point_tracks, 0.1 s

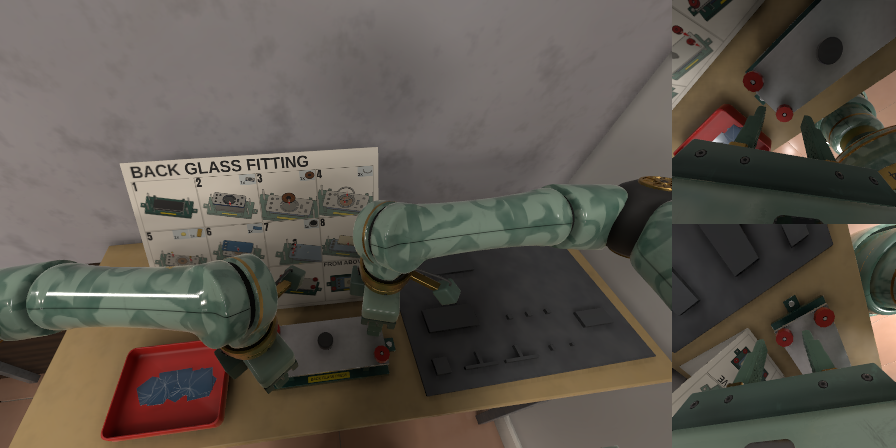R 67 152 492, 0 67 74, -17 73 -66, 50. L -101 211 437, 1 67 74, 69 54 -49, 50. Base. Head -7 49. Camera 547, 0 -66 -75
0: (382.6, 274.2, 0.402)
1: (375.7, 293.5, 0.515)
2: (372.5, 332.1, 0.469)
10: (250.2, 331.7, 0.347)
11: (282.0, 381.0, 0.420)
12: (255.4, 345.1, 0.454)
base: (0.000, 0.000, 0.000)
head: (-0.119, 0.849)

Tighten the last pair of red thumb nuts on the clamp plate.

0: (389.7, 262.1, 0.381)
1: (380.9, 284.6, 0.494)
2: (378.0, 325.0, 0.447)
10: (238.4, 320.9, 0.326)
11: (274.3, 375.4, 0.397)
12: (246.4, 337.4, 0.432)
